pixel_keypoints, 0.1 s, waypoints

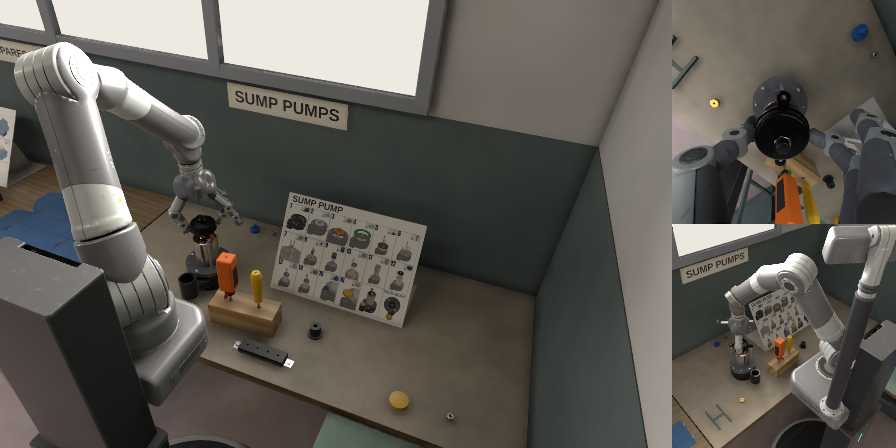R -385 -5 1361, 1 80 60, 91 -25 32, 68, tips 0 -50 175, 30 95 176, 0 41 174, -30 95 176. Base. Camera 1029, 4 -81 -59

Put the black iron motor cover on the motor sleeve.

R361449505355505506380495503t500514498i500500500m500482495r500500500 B500500500
